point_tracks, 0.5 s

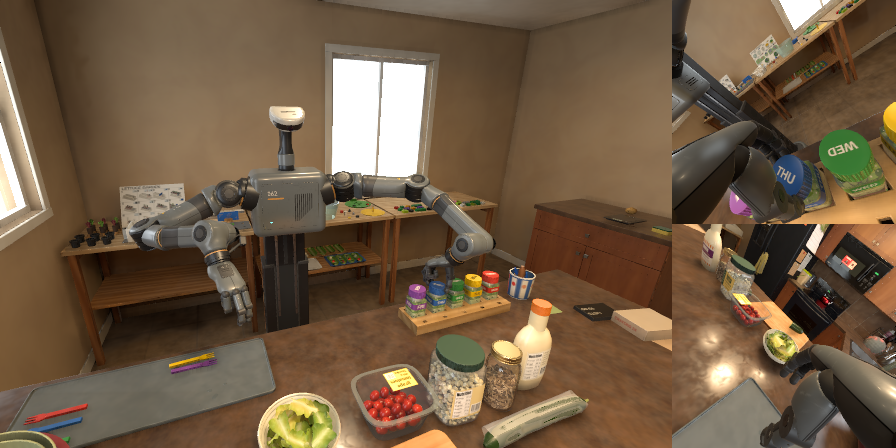R -262 233 863, 0 95 32, 62 25 -75, 70, tips 17 3 124, 27 90 125, 6 90 125, -13 40 67. L 364 216 1159, -3 95 32, 58 27 -77, 53, tips 17 -10 124, 27 -80 125, 6 -79 125, -13 -42 56. Base. Camera 701, 1 -95 -32
0: (232.3, 269.5, 0.825)
1: (230.4, 302.9, 0.897)
2: (243.6, 318.1, 0.830)
3: (0.017, 0.003, 0.124)
4: (0.027, 0.090, 0.125)
5: (0.006, 0.090, 0.125)
6: (-0.013, 0.040, 0.067)
10: (441.1, 252.6, 1.121)
11: (445.4, 287.8, 1.131)
12: (428.5, 279.3, 1.187)
13: (0.017, -0.010, 0.124)
14: (0.027, -0.080, 0.125)
15: (0.006, -0.079, 0.125)
16: (-0.013, -0.042, 0.056)
base: (0.000, 0.000, 0.000)

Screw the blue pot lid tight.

0: (232.2, 269.6, 0.826)
1: (230.3, 302.9, 0.897)
2: (243.5, 318.2, 0.830)
4: (0.028, 0.089, 0.125)
5: (0.006, 0.091, 0.125)
10: (440.7, 249.8, 1.119)
11: (450.1, 282.0, 1.150)
12: (423.7, 279.8, 1.163)
13: (0.017, -0.003, 0.124)
14: (0.028, -0.089, 0.125)
15: (0.006, -0.090, 0.124)
16: (-0.013, -0.041, 0.064)
